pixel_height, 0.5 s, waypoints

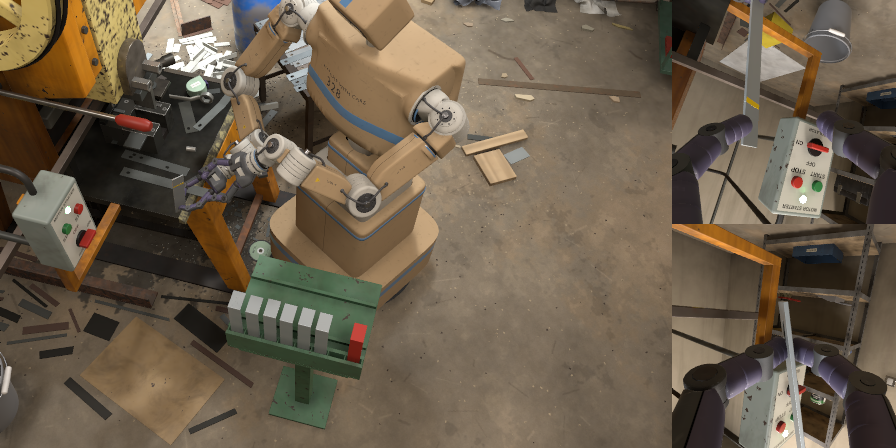R -364 1594 1130, -75 28 -60, 64 10 -76, 0, tips 0 -3 145, 0 9 146. L -261 1421 1067, -80 59 -6, 28 29 -91, 46, tips 0 32 146, 0 -31 146. Base. Camera 1655, 4 83 56, 100 -5 0

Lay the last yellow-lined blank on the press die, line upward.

R172184059442534476500t500526482i500461472 L222182203471561479501t500500500i500500500
